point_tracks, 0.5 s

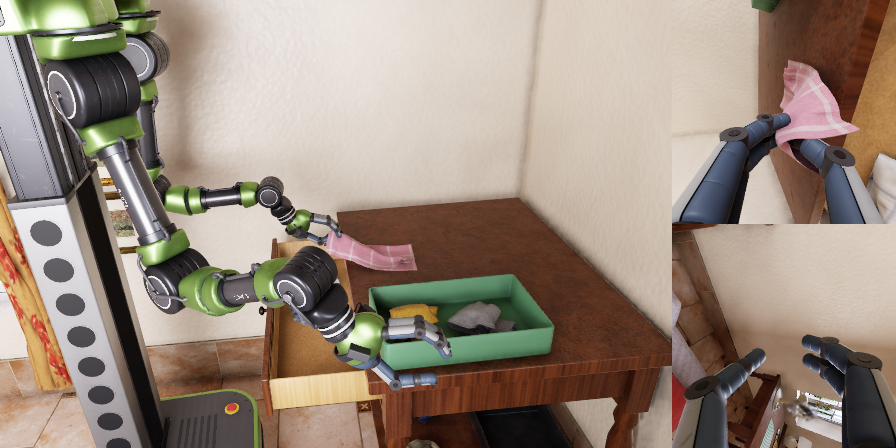R 149 210 767, 95 30 0, 28 -89 -35, 40, tips 0 -29 145, 12 28 147, -12 28 146. L 1 29 1511, 95 27 19, -32 86 40, 0, tips 0 5 145, 12 -2 146, -12 -4 148. Base. Camera 1542, -5 -90 -43
0: (357.6, 337.5, 0.767)
1: (426.2, 376.9, 0.777)
2: (439.9, 345.5, 0.756)
3: (0.000, -0.029, 0.145)
4: (0.012, 0.028, 0.147)
5: (-0.012, 0.028, 0.146)
10: (297.0, 222.1, 1.489)
11: (334.4, 235.7, 1.515)
12: (336.5, 230.0, 1.507)
13: (0.000, 0.005, 0.145)
14: (0.012, -0.002, 0.146)
15: (-0.012, -0.004, 0.148)
base: (0.000, 0.000, 0.000)

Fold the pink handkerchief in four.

10: (302.3, 208.9, 1.471)
11: (340.2, 222.3, 1.499)
12: (342.3, 216.4, 1.491)
13: (0.000, -0.026, 0.123)
14: (0.012, 0.022, 0.131)
15: (-0.012, 0.024, 0.131)
